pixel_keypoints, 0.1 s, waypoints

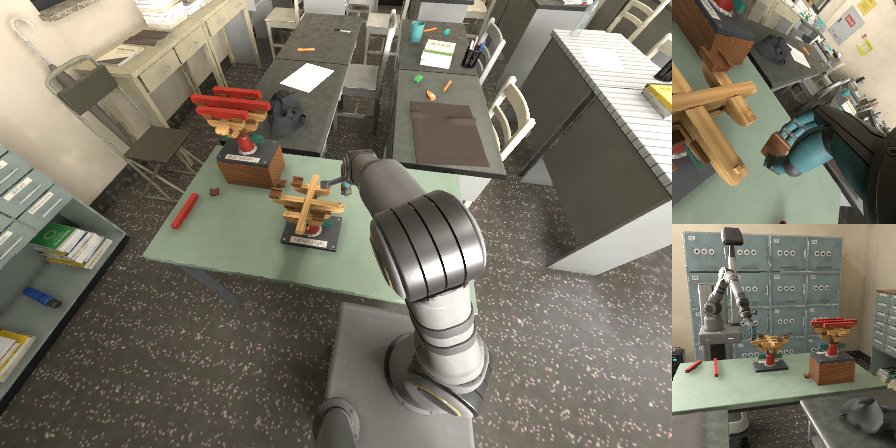R 31 -108 727, -1 54 84, -6 -84 54, 28, tips 14 19 105, 18 60 105, 3 59 105. Base. Head 10 57. Camera 763, 0 -55 -84

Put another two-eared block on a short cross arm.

R495397461495452472496439462t500510498i500495499m500496499 B500500500 E499500
